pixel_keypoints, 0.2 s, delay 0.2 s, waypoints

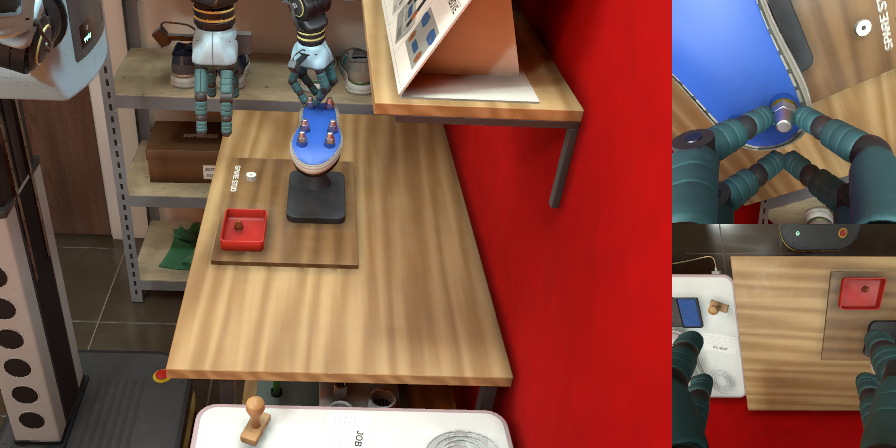R -183 -181 1165, -5 82 57, -2 -57 82, 112, tips 19 -66 131, 19 66 131, -19 66 131, -19 -66 131. L -49 -283 1644, 2 75 66, -89 -29 35, 11, tips 19 14 131, 19 -14 131, -19 -6 128, -19 6 128. Base. Camera 940, 5 -82 -57

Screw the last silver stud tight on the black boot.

R379215499 L475234499465306496481307504t500504500i500497500m500497500r500503500 B500500499
